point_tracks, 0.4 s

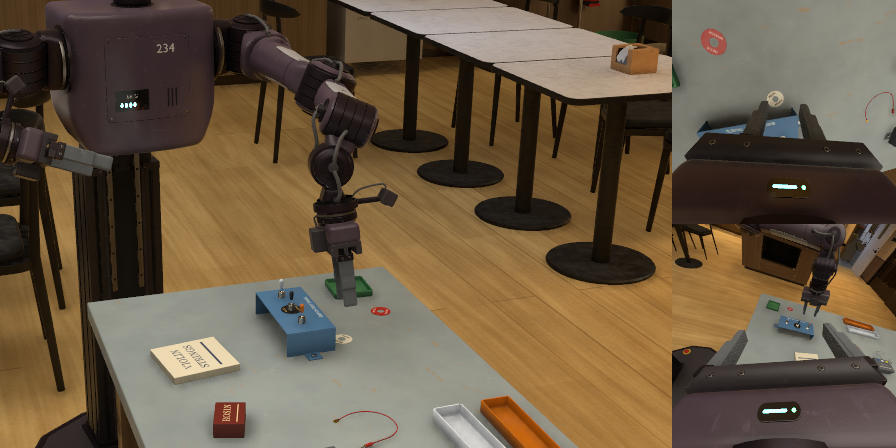R -372 -90 1723, 88 23 42, 44 -2 -90, 110. L 17 112 1773, 12 98 17, 19 14 -97, 44. Camera 1606, 2 -94 -34
0: (15.3, 143.9, 1.673)
1: (83.1, 167.4, 1.782)
2: (103.6, 161.4, 1.665)
10: (336.4, 219.7, 1.753)
11: (349.6, 298.1, 1.742)
12: (341.7, 289.8, 1.804)

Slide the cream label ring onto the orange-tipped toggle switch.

0: (15.2, 143.9, 1.673)
1: (83.0, 167.5, 1.782)
2: (103.5, 161.4, 1.665)
10: (339.5, 231.1, 1.745)
11: (351.1, 310.1, 1.742)
12: (339.0, 299.5, 1.802)
